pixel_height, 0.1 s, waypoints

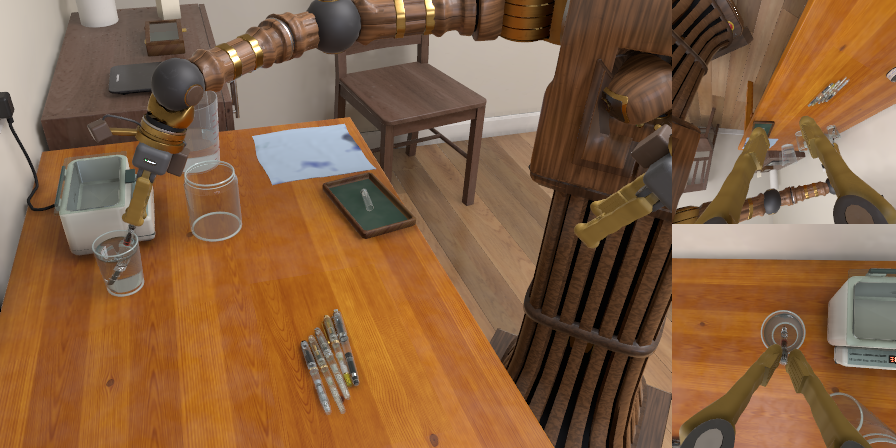R -302 536 783, -40 90 -19, -8 17 98, 8. L 299 409 582, -45 82 34, -59 1 -81, 40. Camera 666, 0 58 81, 100 0 0

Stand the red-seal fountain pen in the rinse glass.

R135212128500500500532 L599220257500500500500
